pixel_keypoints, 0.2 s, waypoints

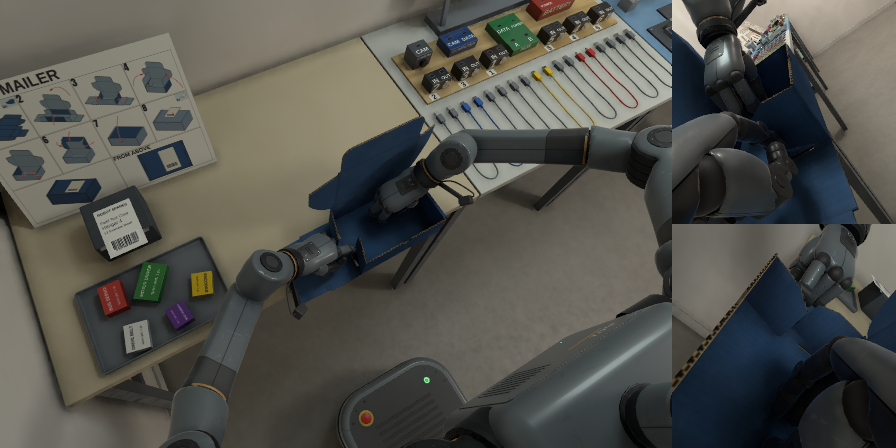R 126 -24 1040, -12 34 93, -91 33 -24, 17, tips 17 31 123, 25 63 124, 6 66 124, -13 40 66. L -16 90 986, 14 30 94, -74 66 -10, 0, tips 35 -77 94, 29 -109 121, 6 -40 65, -13 -38 59. Base. Camera 1791, 7 -42 -90

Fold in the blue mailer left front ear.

R566454509561480509545489508t500497501i500502501m500500500r500500500 L501533512507560509514552509t499500500i500496498m500500500r500500500 B500500500
